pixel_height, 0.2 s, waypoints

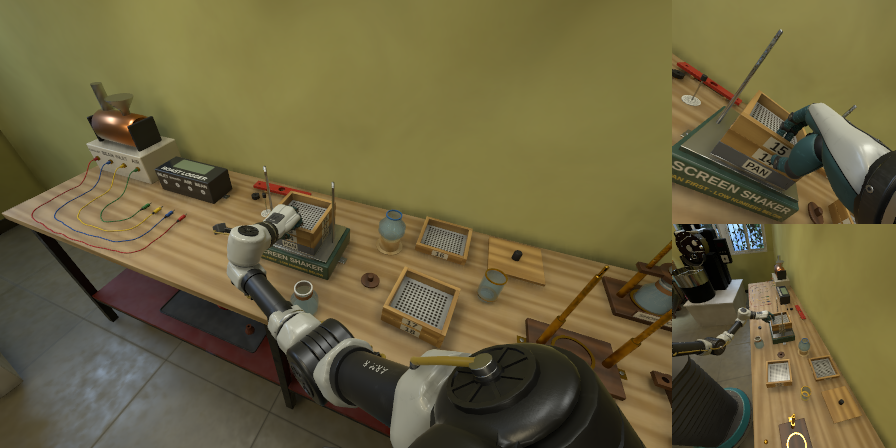R -128 574 651, 22 85 48, 33 -53 78, 28, tips 15 23 124, 23 66 125, 6 66 125, -10 41 58, -21 40 53. Base. Head -42 40. Camera 730, 0 65 76, 100 -1 0

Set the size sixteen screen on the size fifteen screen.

R289227157501500500498t500503500i500501500m500501501r500499504l500500503 B499500500 E504501
